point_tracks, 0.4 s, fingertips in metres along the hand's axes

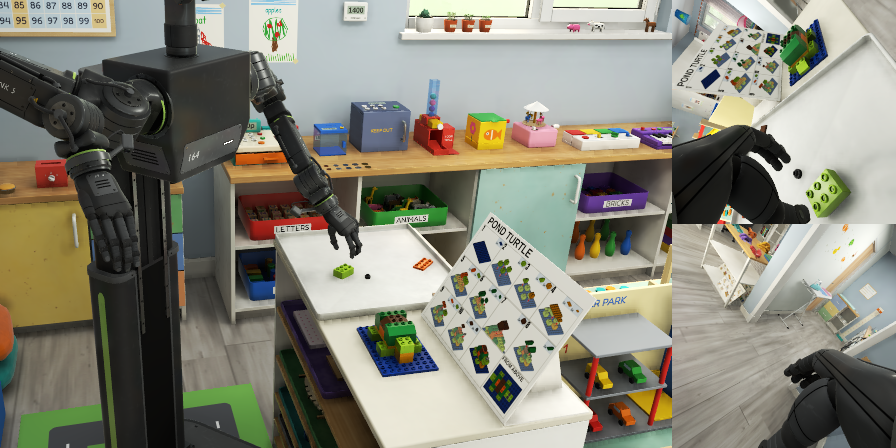R -326 37 1099, -5 91 40, 63 34 -70, 81, tips 13 -10 103, 18 89 104, 3 90 105, -11 90 102, -24 88 86. L 23 67 1924, 13 81 58, -76 -30 58, 45, tips 12 -10 104, 20 -69 105, 5 -68 105, -8 -34 56, -18 -33 50. Base. Camera 910, 5 -92 -40
0: (111.2, 172.3, 1.051)
1: (102.8, 236.1, 1.134)
2: (131.4, 260.8, 1.064)
3 thumb: (0.013, -0.010, 0.103)
4 index: (0.018, 0.089, 0.104)
5 middle: (0.003, 0.090, 0.105)
6 ring: (-0.011, 0.090, 0.102)
7 little: (-0.024, 0.088, 0.086)
10: (338.0, 211.3, 1.855)
11: (334.2, 244.9, 1.943)
12: (353.4, 252.8, 1.905)
13 thumb: (0.012, -0.010, 0.104)
14 index: (0.020, -0.069, 0.105)
15 middle: (0.005, -0.068, 0.105)
16 ring: (-0.008, -0.034, 0.056)
17 little: (-0.018, -0.033, 0.050)
base: (0.000, 0.000, 0.000)

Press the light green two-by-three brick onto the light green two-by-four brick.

0: (111.3, 172.3, 1.051)
1: (103.0, 236.1, 1.134)
2: (131.6, 260.8, 1.064)
10: (337.1, 213.7, 1.863)
11: (333.4, 246.8, 1.952)
12: (352.5, 254.9, 1.913)
13 thumb: (0.012, -0.011, 0.104)
15 middle: (0.005, -0.069, 0.105)
17 little: (-0.018, -0.033, 0.049)
